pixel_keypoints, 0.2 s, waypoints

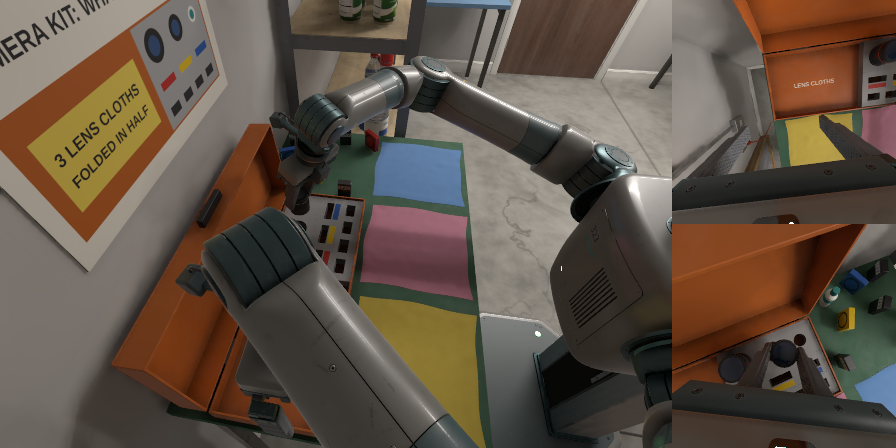R -89 -63 822, -24 44 87, 65 -59 48, 46. L -54 198 468, 2 65 76, 16 -75 64, 128. Base. Camera 1503, -2 -65 -76

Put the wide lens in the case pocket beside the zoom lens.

R466434504450485506467464502 L448663501 B499500500
